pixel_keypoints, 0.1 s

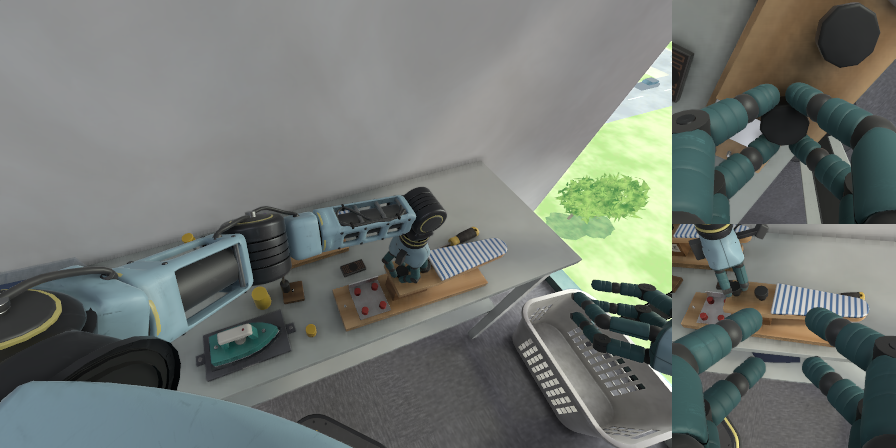R 379 117 434, -38 -27 89, 89 -36 27, 26, tips 19 -21 131, 19 21 131, -19 21 131, -19 -21 131. L 162 114 718, 1 63 78, 77 49 -41, 3, tips 20 9 131, 19 -10 130, -19 -10 131, -19 11 131. Base. Head 23 52. Camera 1570, 0 -62 -79

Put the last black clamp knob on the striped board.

R868697501744626502762608499t500500500i500501500m500501499r500500500 L574526501567572501563565501t499493497i500511495m500514494r500488495 B500500500
